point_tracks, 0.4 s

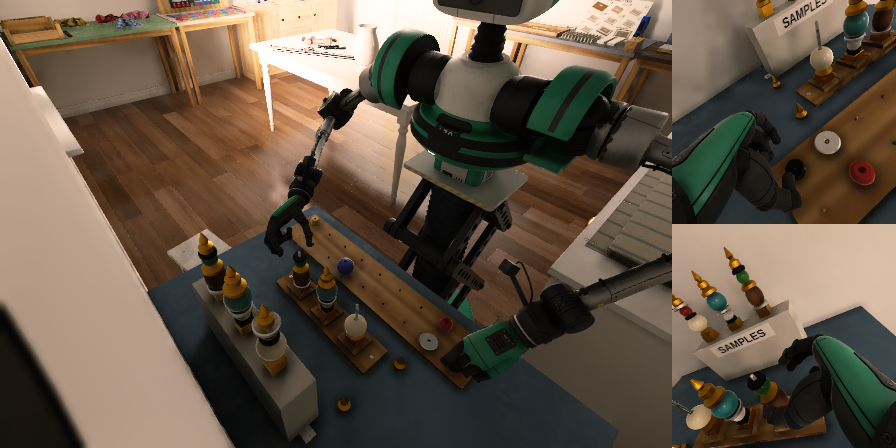R -101 52 823, 35 87 -34, -92 25 -31, 57, tips 15 11 125, 24 83 125, 6 82 125, -10 40 66, -21 39 60. L 247 265 688, -16 58 80, 90 -26 36, 26, tips 16 -19 106, 16 -76 107, 6 -43 74, -10 -40 66, -22 -39 60. Base. Camera 702, 1 -76 -66
0: (278.3, 202.2, 0.864)
1: (308.2, 240.6, 0.835)
2: (277.5, 249.1, 0.811)
3: (0.015, 0.011, 0.125)
4: (0.024, 0.083, 0.125)
5: (0.006, 0.082, 0.125)
6: (-0.010, 0.040, 0.066)
7: (-0.021, 0.039, 0.060)
10: (489.3, 336.6, 0.592)
11: (467.0, 350.8, 0.697)
12: (449.5, 359.9, 0.680)
13: (0.016, -0.019, 0.106)
14: (0.016, -0.076, 0.107)
15: (0.006, -0.043, 0.074)
16: (-0.010, -0.040, 0.066)
17: (-0.022, -0.039, 0.060)
base: (0.000, 0.000, 0.000)

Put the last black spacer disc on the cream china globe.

0: (279.4, 214.2, 0.907)
1: (307.1, 249.7, 0.865)
2: (277.2, 257.9, 0.845)
3: (0.015, 0.010, 0.125)
5: (0.006, 0.083, 0.125)
10: (489.3, 336.8, 0.592)
11: (467.1, 351.0, 0.697)
12: (449.5, 360.1, 0.680)
13: (0.016, -0.018, 0.106)
17: (-0.021, -0.039, 0.060)
